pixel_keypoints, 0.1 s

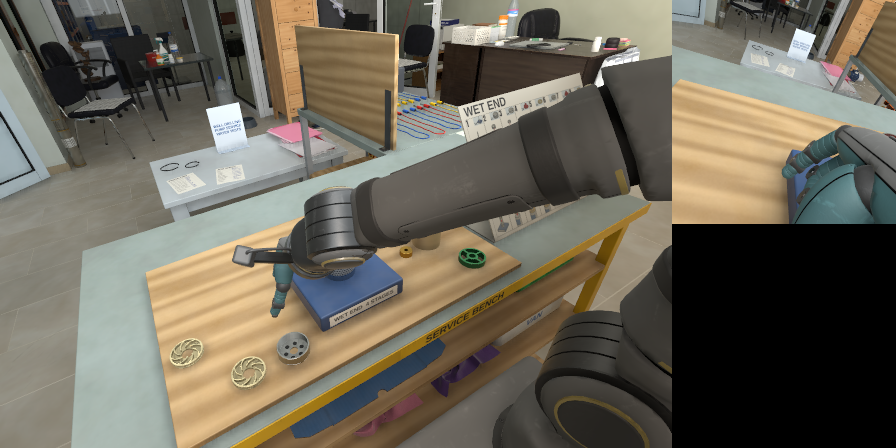R -85 92 508, -35 80 49, -11 -55 83, 43, tips 12 1 104, 13 77 105, 6 36 62. Base. Camera 1273, -7 -83 -56

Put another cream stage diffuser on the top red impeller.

R450570506426692500427640500t500500500i500500500m500500500 B500500500
